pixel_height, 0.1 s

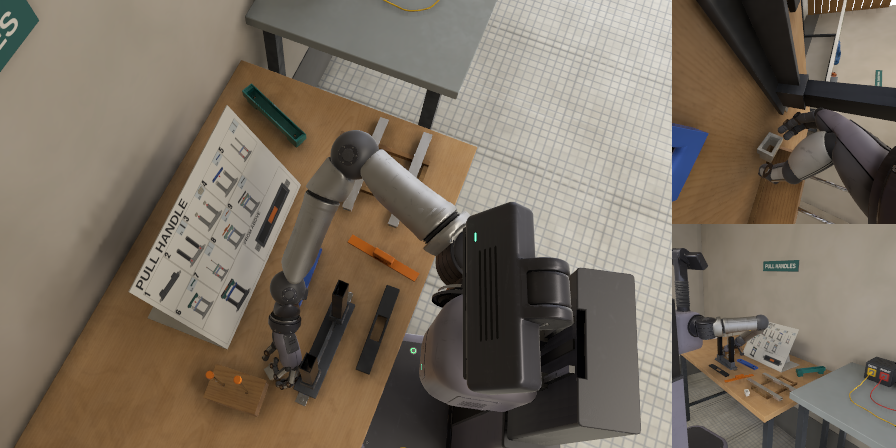R -114 1326 205, -54 77 -34, 55 2 -83, 48, tips 12 9 104, 20 70 105, 5 70 105, -8 34 56. Base. Camera 1349, 1 93 37, 100 -1 0

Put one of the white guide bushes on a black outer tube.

R274369019500500500501t500500500i500500500m500500500r500500500
